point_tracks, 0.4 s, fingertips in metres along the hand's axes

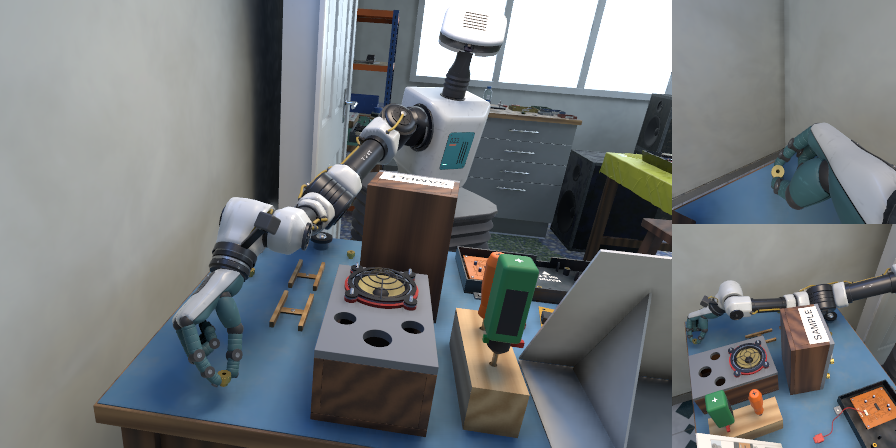R -152 196 606, 31 94 -13, -79 18 -59, 3, tips 15 33 124, 21 58 126, 6 45 63, -10 42 56, -22 42 51. Base. Camera 456, 7 -93 -36
0: (196.0, 284.3, 0.622)
1: (228.3, 368.0, 0.613)
2: (212.0, 374.4, 0.599)
3 thumb: (0.015, 0.033, 0.124)
4 index: (0.021, 0.058, 0.126)
5 middle: (0.006, 0.045, 0.063)
6 ring: (-0.010, 0.042, 0.056)
7 little: (-0.022, 0.042, 0.051)
base: (0.000, 0.000, 0.000)

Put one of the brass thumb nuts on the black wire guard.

0: (195.6, 278.1, 0.619)
1: (227.0, 362.6, 0.609)
2: (212.8, 368.0, 0.597)
3 thumb: (0.023, 0.053, 0.117)
4 index: (0.020, 0.037, 0.117)
5 middle: (0.006, 0.044, 0.063)
6 ring: (-0.011, 0.043, 0.056)
